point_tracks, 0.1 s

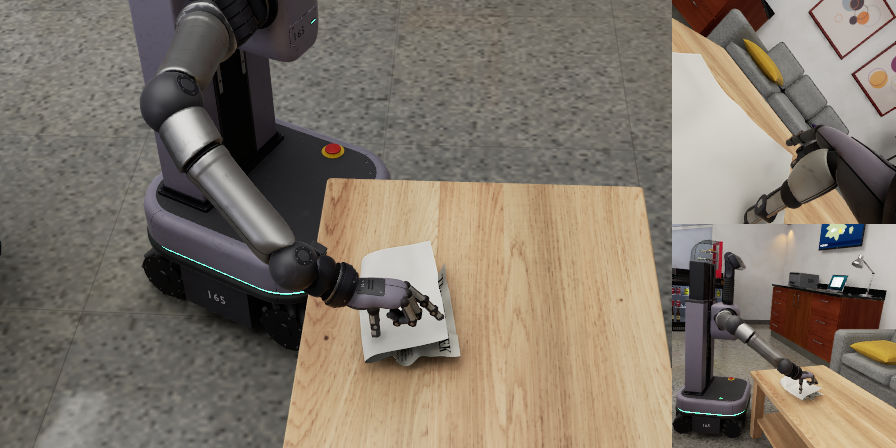R 104 145 1639, 42 69 59, 90 -27 -33, 61, tips 12 -11 103, 12 89 104, 6 36 62, -8 34 55. Camera 1699, -5 -74 -67
0: (373.2, 267.4, 1.568)
1: (380.7, 329.0, 1.652)
2: (431.7, 315.6, 1.625)
3: (0.012, -0.011, 0.103)
4: (0.012, 0.089, 0.104)
5: (0.006, 0.036, 0.062)
6: (-0.008, 0.034, 0.055)

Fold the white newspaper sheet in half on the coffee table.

0: (380.4, 273.1, 1.575)
1: (387.6, 334.2, 1.659)
2: (438.5, 321.0, 1.632)
3: (0.012, -0.010, 0.104)
6: (-0.008, 0.034, 0.056)
